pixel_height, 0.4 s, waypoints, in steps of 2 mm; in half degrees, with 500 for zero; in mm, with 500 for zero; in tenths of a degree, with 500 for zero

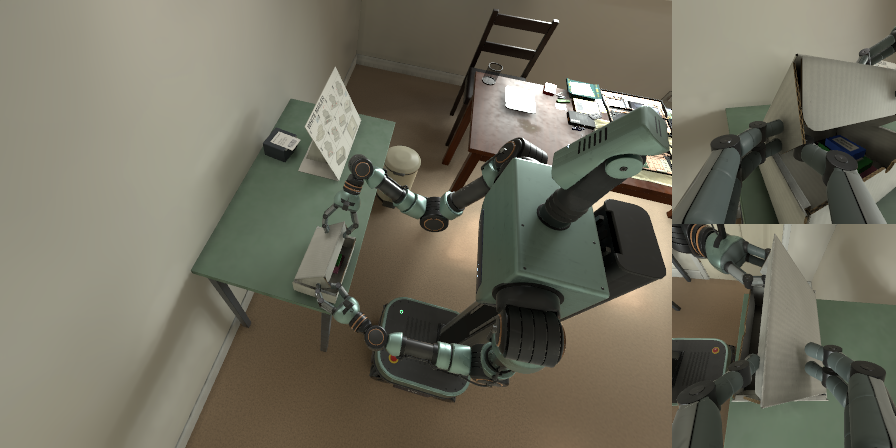R 46 945 570, -29 78 -56, -95 -17 26, 48, tips 0 -34 146, 12 31 146, -12 31 147. L 1 1004 391, -71 3 70, 70 0 71, 0, tips 0 8 146, 12 -8 146, -12 -8 146. Base. Camera 1906, 4 84 53, 100 -5 0

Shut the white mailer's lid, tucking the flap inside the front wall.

R335230480500501501494t500506499i500500500m500501500 L321286450500502500505t500504500i500496500m500496500 B500500500
